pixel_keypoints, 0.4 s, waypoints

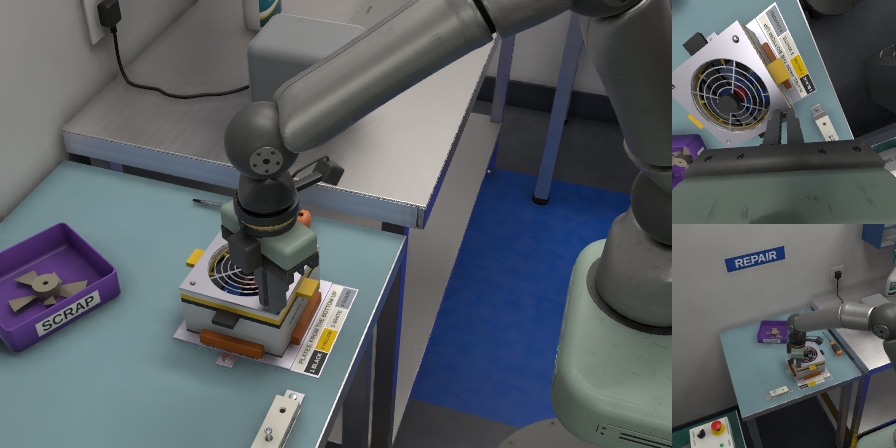R -74 87 964, 0 76 65, 71 46 -53, 7. Base. Camera 1586, 0 -76 -65

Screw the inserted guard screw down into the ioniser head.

R431492500421602499453615501 B500500500
